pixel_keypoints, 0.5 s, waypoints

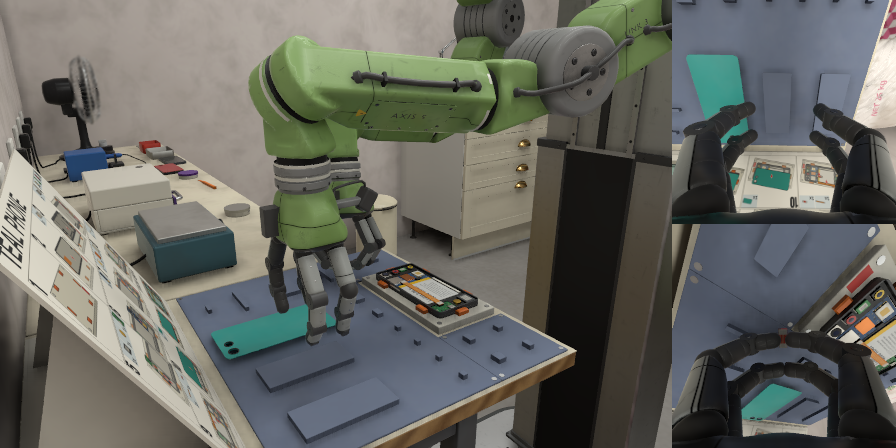R 19 78 817, 6 99 9, 92 -2 -39, 4, tips 18 -10 130, 18 9 131, -18 6 129, -18 -6 129. L -29 102 575, 4 95 32, 49 27 -83, 64, tips 18 40 147, 18 -40 147, -18 -40 147, -18 40 147. Base. Camera 359, -4 -95 -32

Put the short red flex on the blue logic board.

R555451443563565444574561460t500504498i500495497m500497499r500504498 L468481500492655497459607503t500500500i500500500m500500500r500500500 B500500500
